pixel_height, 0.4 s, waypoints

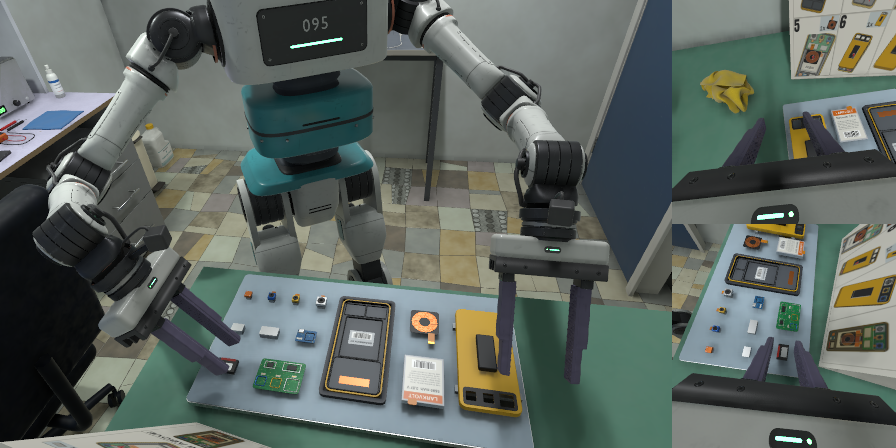R -194 527 370, 55 83 -9, -17 0 -99, 38. L 230 494 308, -12 77 -62, -98 0 18, 70. Base. Camera 585, -3 62 78, 100 6 0

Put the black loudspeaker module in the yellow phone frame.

R223354052500501501500 L536367090500500500500 B500500500
